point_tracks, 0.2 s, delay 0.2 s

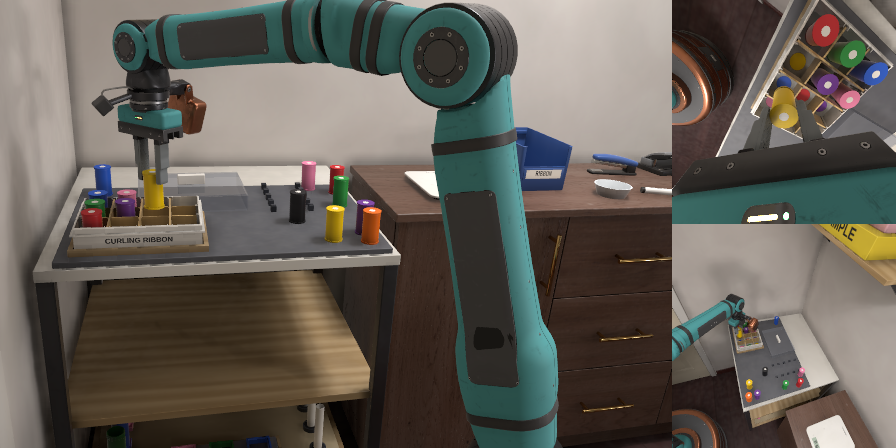R -329 -88 1116, -5 93 35, -86 -22 47, 34. Camera 481, 6 -93 -35
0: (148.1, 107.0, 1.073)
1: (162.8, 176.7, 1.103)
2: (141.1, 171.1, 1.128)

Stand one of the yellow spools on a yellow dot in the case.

0: (116.5, 118.6, 1.066)
1: (130.5, 188.2, 1.097)
2: (111.7, 182.9, 1.119)
